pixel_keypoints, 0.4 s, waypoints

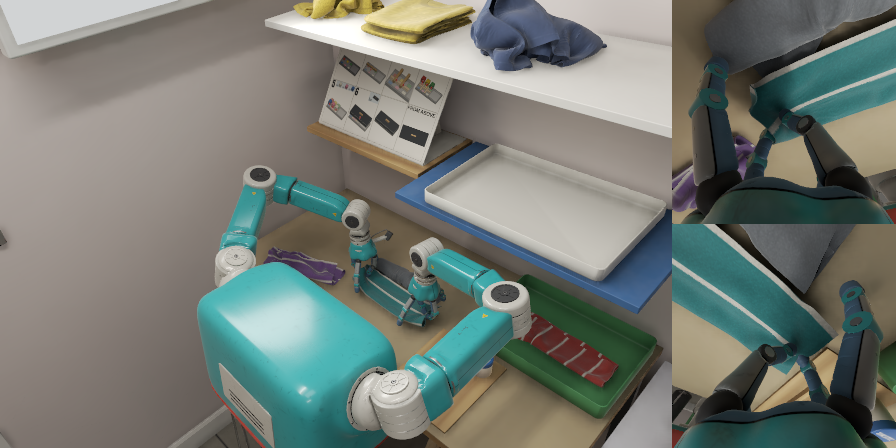R 239 239 1527, 4 76 65, 54 53 -66, 0, tips 0 11 117, 75 0 122, 0 25 121, -78 0 121. L 94 149 1668, 17 82 55, 89 11 -44, 0, tips 0 1 124, 75 0 122, 0 -12 125, -75 0 122. Base. Camera 1153, -8 -80 -59

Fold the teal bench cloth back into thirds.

R588581493583621494586626498t500505495i500500500m500484493r503500501 L522520498531569497528568495t500480486i500500500m500529480r499500500 B501500500
